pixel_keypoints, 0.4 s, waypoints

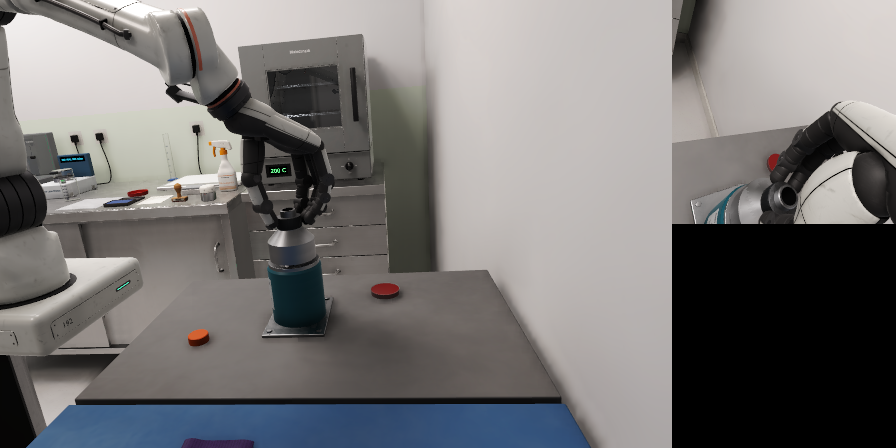R -82 -17 729, 7 95 29, 80 -23 55, 32, tips 22 40 176, 31 92 178, 6 94 178, -17 87 173, -39 90 155. Base. Camera 370, -8 -96 -28

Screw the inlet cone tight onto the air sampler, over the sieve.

R443374500439486514462482481t500521494i498488496m500492497 B500500500
